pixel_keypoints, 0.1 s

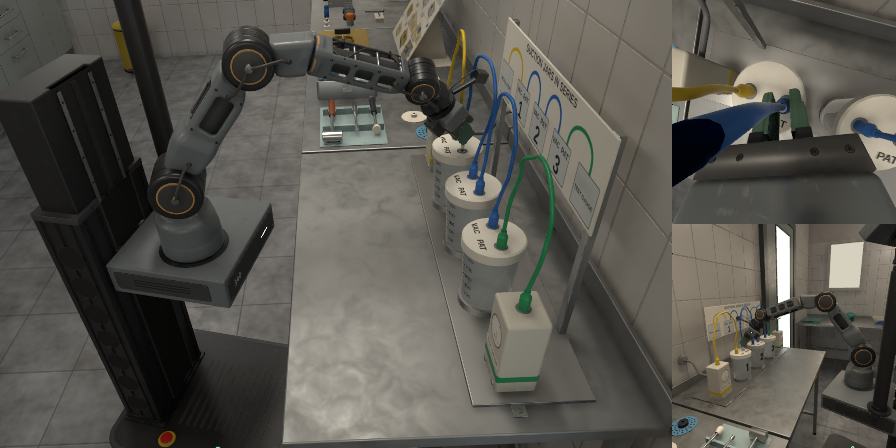R 281 -202 1196, 60 44 67, 44 52 -73, 16. Base. Camera 795, -5 -79 -61

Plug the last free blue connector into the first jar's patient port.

R599323505621367500626372509
